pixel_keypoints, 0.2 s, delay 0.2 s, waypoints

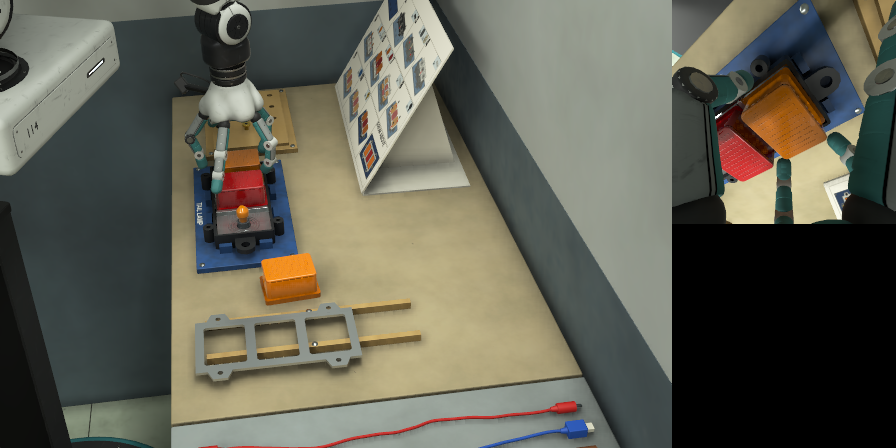R -171 -113 1641, 2 82 57, 99 -10 10, 99, tips 0 -57 147, 112 -36 130, 34 47 147, -34 46 147, -112 -36 130. Base. Camera 901, -3 -82 -57

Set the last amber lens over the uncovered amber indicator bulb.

R396291474369392475436383474t500501500i502499498m500500501r500500500l498499498 B500500500
